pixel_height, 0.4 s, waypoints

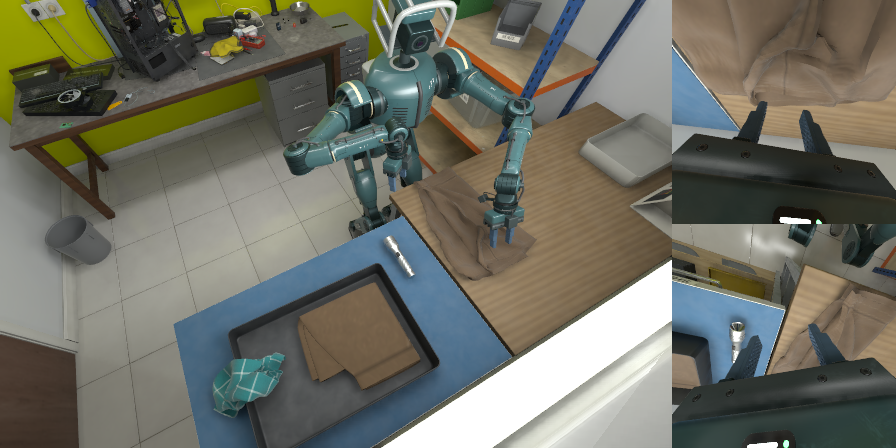R 178 841 718, 14 99 -9, 55 0 84, 66. L 511 937 521, 12 88 -46, 96 1 27, 46. Base. Camera 1021, -4 84 54, 100 4 0

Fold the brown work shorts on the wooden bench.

R397180180 L495252032491499498500 B500500500
